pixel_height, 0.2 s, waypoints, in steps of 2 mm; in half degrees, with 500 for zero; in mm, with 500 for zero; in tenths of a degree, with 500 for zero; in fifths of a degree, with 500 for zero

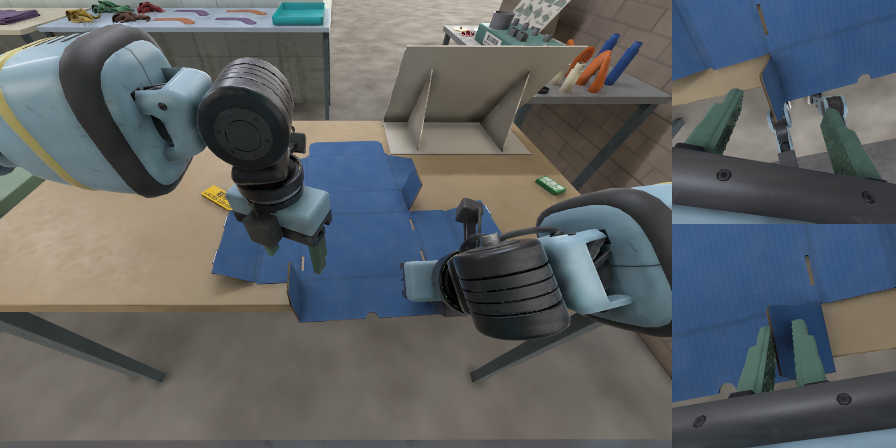R 144 378 218, -2 84 54, 100 -1 5, 16. L -60 310 213, 6 100 -1, 91 -6 -42, 70. Base. Head 0 49. Camera 1258, 0 75 66, 100 0 0

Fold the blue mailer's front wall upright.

R422278433492501500484 L307252476507535509500 B500500500 E500500
